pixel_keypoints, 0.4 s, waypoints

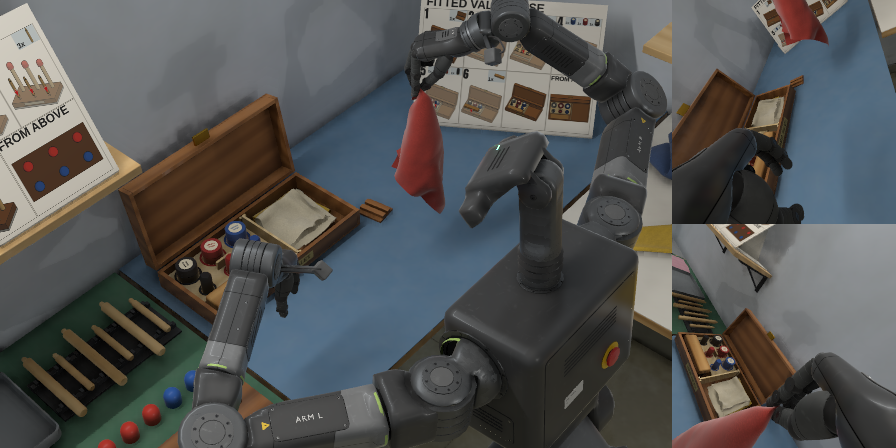R 154 -257 1887, -27 66 70, -95 -29 -9, 0, tips 16 42 124, 28 49 125, 6 44 124, -10 43 56, -22 42 51. L -87 131 1769, 4 73 69, -14 69 -71, 40, tips 15 -19 124, 24 -74 125, 6 -74 125, -10 -40 66, -21 -39 60. Base. Camera 1496, -5 -72 -69

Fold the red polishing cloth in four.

R600220499584299499574295498t503528486i491486494m498490493r500500500l501500500 L445538500447629500454588501t500500500i501500500m500500500r500500500l500500500 B500500500
